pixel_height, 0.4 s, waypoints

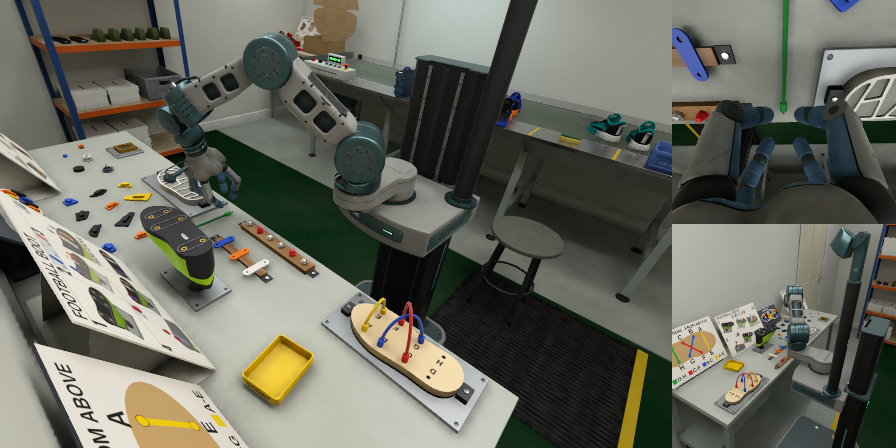R -294 533 888, 22 95 23, -4 -22 97, 45, tips 0 -32 157, 32 0 158, 0 32 158, -32 0 157. Base. Camera 609, 4 57 82, 100 -7 0

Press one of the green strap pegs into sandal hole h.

R221196069501501499485t500512500i488500500m500488500r512500500 B500500500
